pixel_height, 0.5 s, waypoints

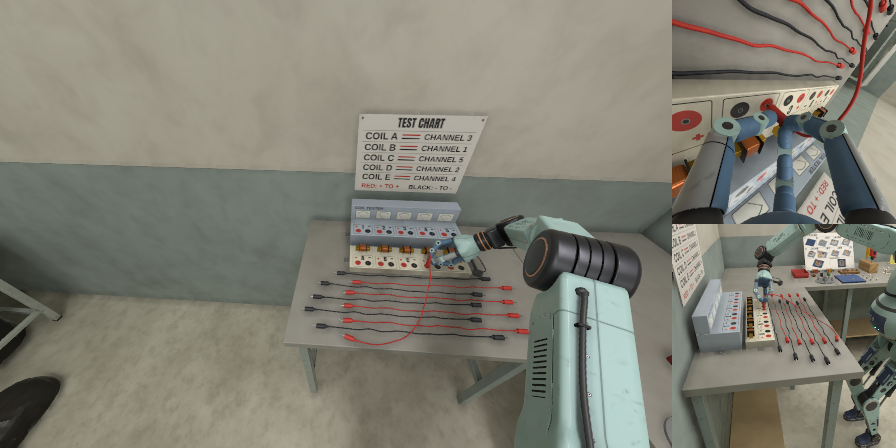R 345 618 520, -72 68 14, -65 -73 20, 7, tips 0 -18 147, 7 4 144, -7 5 143. Base. Camera 691, 0 66 75, 100 0 0

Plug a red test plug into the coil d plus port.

R431261053500500500493t500501500i492496495m507496495 B500500500
